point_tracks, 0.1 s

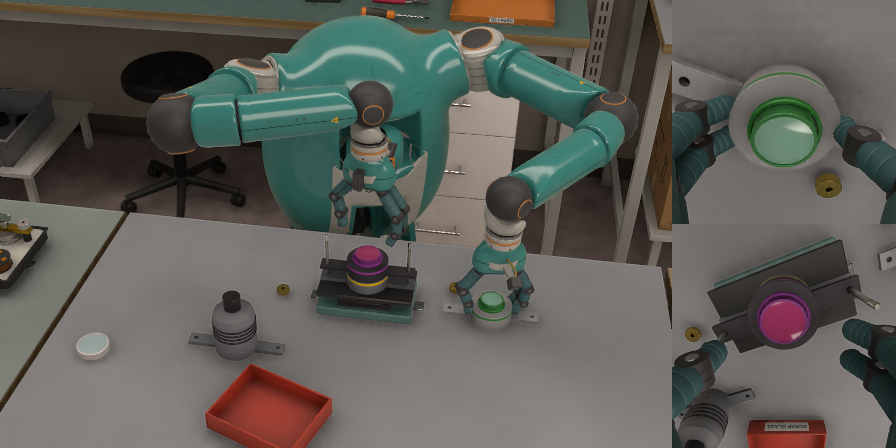R 56 5 1481, 1 80 60, 88 27 -39, 78, tips 0 -48 145, 12 47 147, -12 47 146. L 272 141 1528, 0 77 64, -99 9 -11, 62, tips 0 40 145, 12 -39 146, -12 -38 147. Base. Camera 1051, -2 -80 -59
0: (368.5, 166.5, 1.410)
1: (342.3, 218.3, 1.500)
2: (394.2, 234.1, 1.462)
3: (0.000, -0.048, 0.145)
4: (0.012, 0.047, 0.147)
5: (-0.012, 0.047, 0.146)
10: (498.6, 252.2, 1.452)
11: (467.6, 305.9, 1.524)
12: (512.8, 301.2, 1.533)
13: (0.000, 0.040, 0.145)
14: (0.012, -0.039, 0.146)
15: (-0.012, -0.038, 0.147)
base: (0.000, 0.000, 0.000)

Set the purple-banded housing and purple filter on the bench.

0: (368.4, 167.6, 1.411)
1: (342.4, 219.3, 1.501)
2: (394.1, 234.9, 1.463)
10: (498.7, 252.8, 1.454)
11: (471.6, 305.9, 1.527)
12: (508.7, 302.1, 1.534)
13: (0.000, 0.018, 0.140)
14: (0.012, -0.022, 0.143)
15: (-0.012, -0.021, 0.144)
